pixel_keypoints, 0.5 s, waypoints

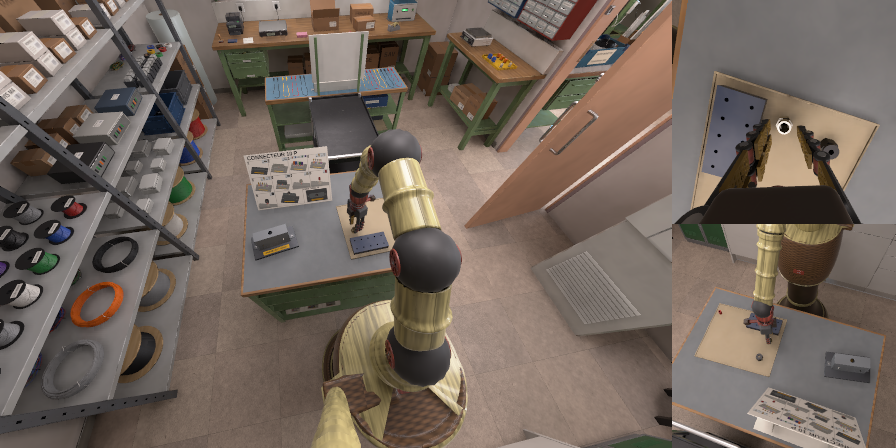R 96 6 1130, 0 54 84, -55 -70 45, 42. Base. Camera 1028, 0 -53 -85

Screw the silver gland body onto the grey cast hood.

R519483516520510515513497514 B500500500
